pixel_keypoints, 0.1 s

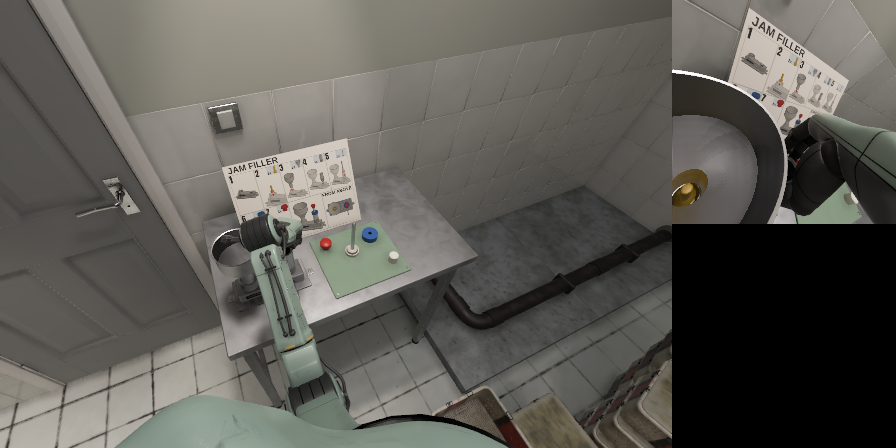R -149 82 888, -1 67 74, 21 -73 66, 35, tips 12 29 148, 32 82 149, 8 84 150, -13 51 67. Base. Head 45 48. Camera 853, 0 -67 -74

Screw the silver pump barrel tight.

R442498500445548506452533493t516531491i497486496m500485495r500499500 B500500500 E499500
